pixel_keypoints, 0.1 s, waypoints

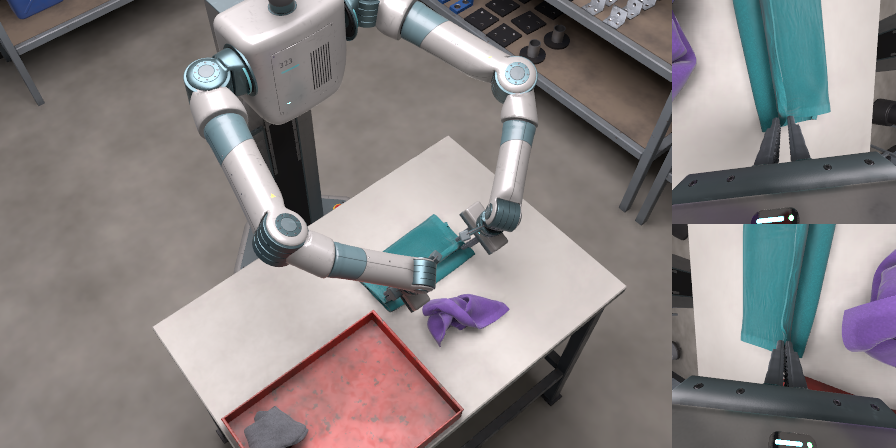R 142 183 1867, -19 26 95, 57 81 -10, 3. L 347 48 1947, -20 27 94, -58 -81 11, 14. Base. Camera 1690, -6 -57 -82

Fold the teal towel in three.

R570601502552605502561622501 L646518502625525502634544502 B500500500
